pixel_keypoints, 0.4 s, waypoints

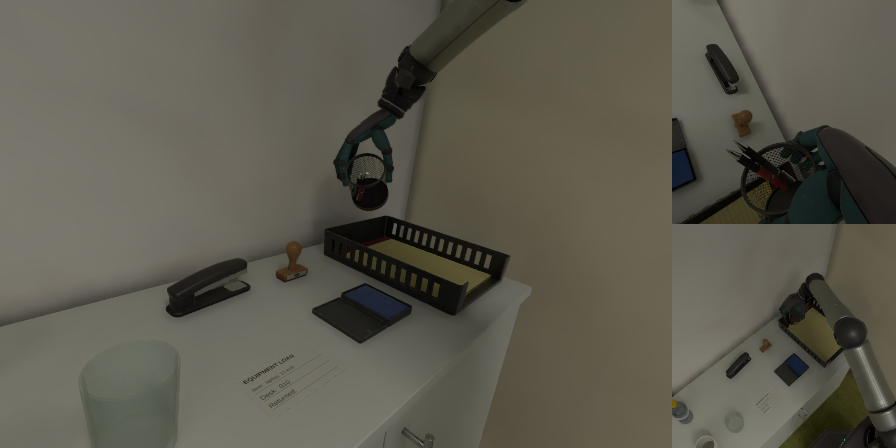R 64 -95 743, 9 97 21, -98 6 19, 73, tips 15 4 125, 21 90 126, 4 93 125, -13 90 122, -28 89 109. Camera 330, 11 -95 -30

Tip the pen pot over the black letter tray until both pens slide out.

R553356566579428600546439588t499522499i500488501m500493500r500497500l500500500
